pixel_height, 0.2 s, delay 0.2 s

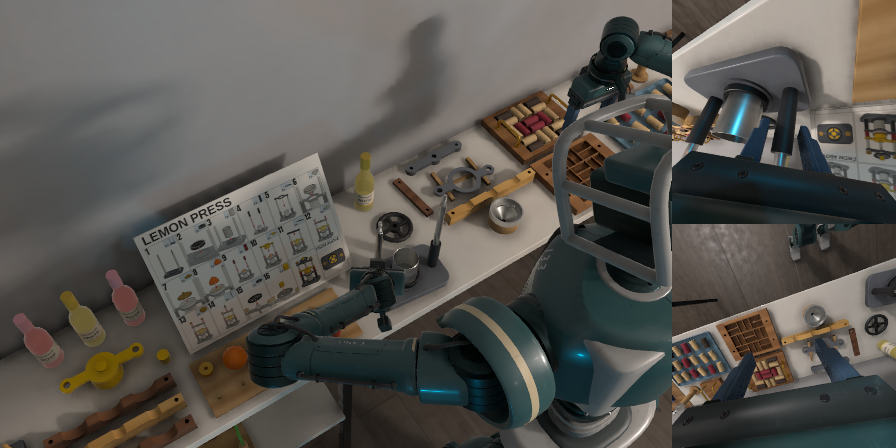R 511 990 975, 0 100 0, -90 0 -45, 82. L 77 1244 760, 4 74 67, -100 0 6, 40. Base. Camera 1321, -1 81 58, 100 1 0

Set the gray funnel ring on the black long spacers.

R577122316500495500518 L375275089 B500500500
